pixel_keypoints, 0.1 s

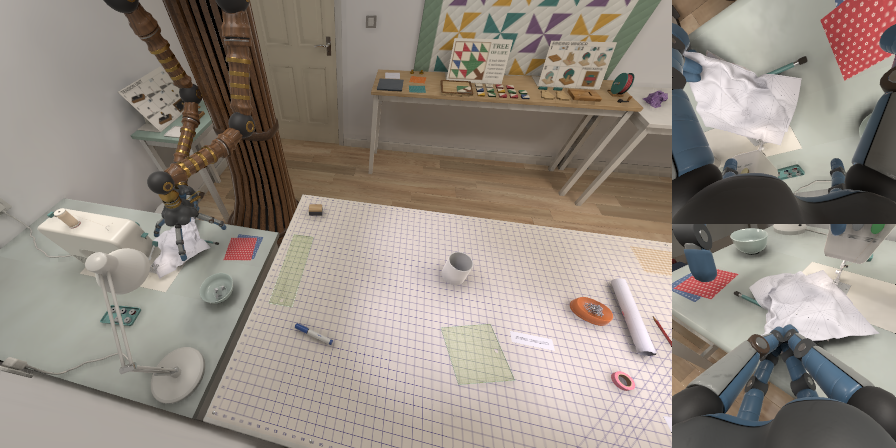R -728 -22 1324, 31 91 -26, -74 40 54, 0, tips 0 -9 183, 12 -2 184, -2 8 183, -14 1 182. L -624 39 1172, -1 65 76, 99 -10 11, 195, tips 0 137 159, 138 0 162, 0 -138 162, -138 0 162. Base. Camera 1811, -4 -65 -76

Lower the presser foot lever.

R348459500t500515492i477502489m502479489r520499489 L345484500t500501500i500500500m500500500r500500500 B500500500
